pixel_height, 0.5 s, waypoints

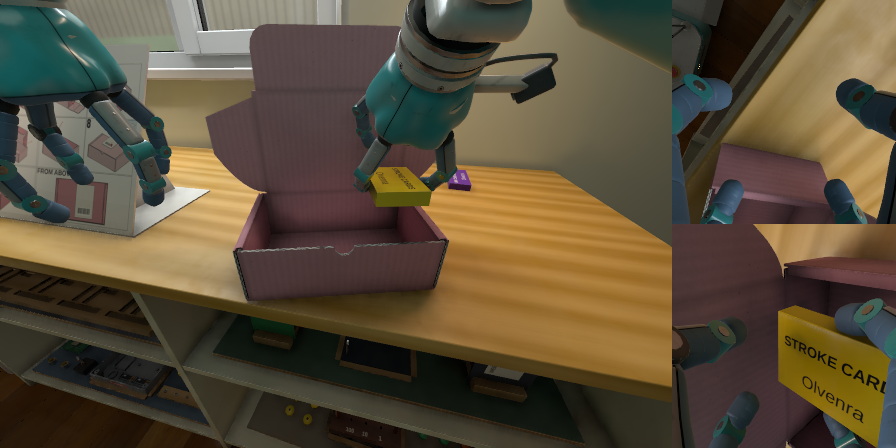R 65 84 292, -3 73 68, -68 49 -55, 69, tips 0 -36 122, 46 0 123, 0 46 123, -31 0 122. L -209 88 221, -2 99 11, -93 -6 35, 80, tips 0 47 123, 47 0 123, 0 -47 123, -46 0 123. Base. Head 0 31. Camera 225, 0 52 86, 100 0 0

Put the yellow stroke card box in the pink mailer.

R308161137499497500485t500499500i493500500m500493500r501500500 L113182137t500500500i500500500m500500500r499500500 B500500500 E501500
